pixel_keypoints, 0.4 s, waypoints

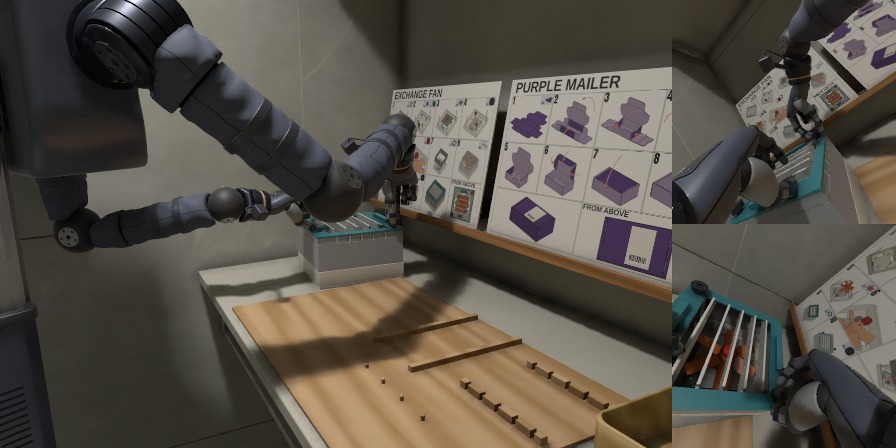R 129 -14 1177, 4 98 21, 13 -21 97, 26, tips 15 27 124, 24 67 125, 7 68 126, -10 40 64, -21 39 57. L -29 -8 1158, 65 57 50, -57 80 -18, 11, tips 15 -29 124, 15 -66 125, 6 -44 74, -10 -40 66, -21 -40 59. Base. Camera 1189, -3 -98 -22

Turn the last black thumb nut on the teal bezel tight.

R556412501561493508552489496t500505500i500495500m500494500r500500500l500500502 L450449502479512501492485504t499518503i500500500m500500500r500501500l499500499 B500500500
